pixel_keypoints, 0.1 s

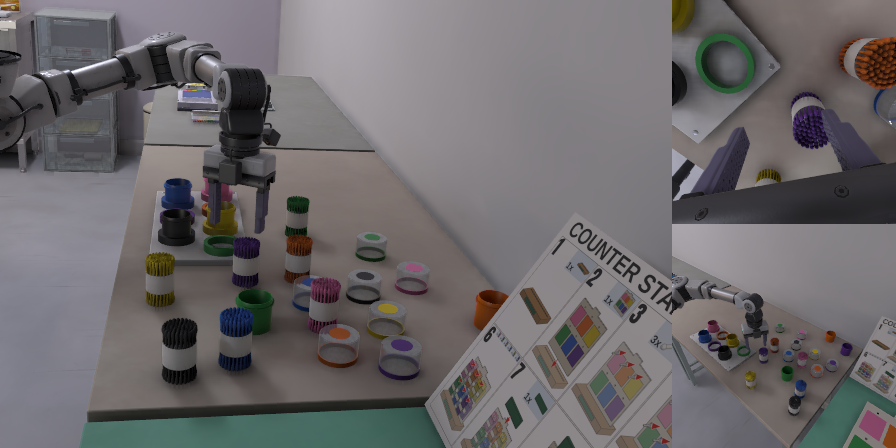R -167 -5 1212, -9 93 36, 95 19 -26, 71. Base. Camera 544, 8 -93 -36

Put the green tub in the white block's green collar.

R409408456381506458433521457 B500500500
